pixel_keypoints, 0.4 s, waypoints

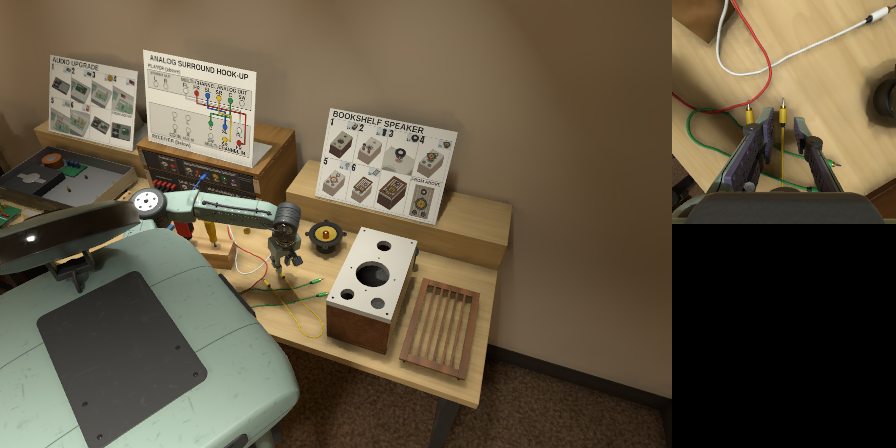R -169 124 1409, -16 56 82, 82 -39 42, 25. Base. Camera 1921, 1 -73 -68

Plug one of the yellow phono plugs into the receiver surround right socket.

R448544524439576523452568522 B500500500
